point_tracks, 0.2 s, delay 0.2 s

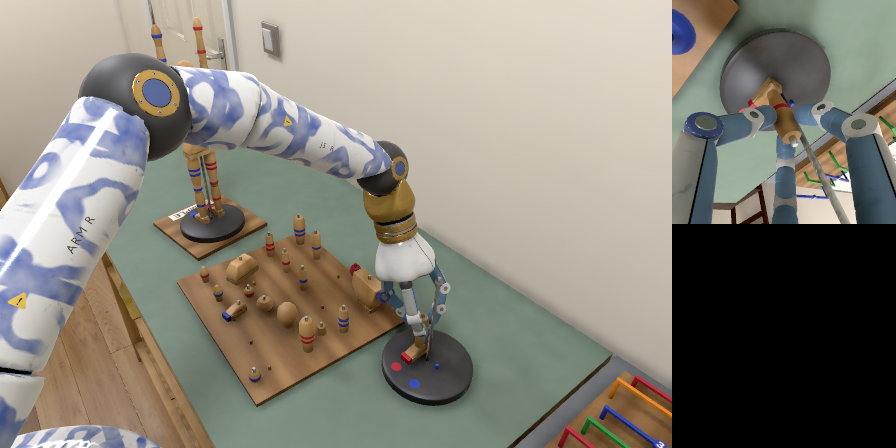R 130 150 738, 27 90 34, 73 4 -69, 20, tips 0 -16 144, 16 10 146, -16 11 146. Base. Camera 624, -1 -83 -56
0: (401.6, 251.6, 0.698)
1: (408.4, 317.8, 0.752)
2: (430.3, 322.4, 0.725)
3: (0.000, -0.016, 0.144)
4: (0.016, 0.010, 0.146)
5: (-0.016, 0.011, 0.146)
base: (0.000, 0.000, 0.000)

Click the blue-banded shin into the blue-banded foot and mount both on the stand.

0: (401.5, 251.8, 0.698)
1: (405.2, 317.4, 0.756)
2: (433.4, 323.3, 0.721)
3: (0.000, -0.023, 0.146)
4: (0.021, 0.012, 0.146)
5: (-0.021, 0.013, 0.146)
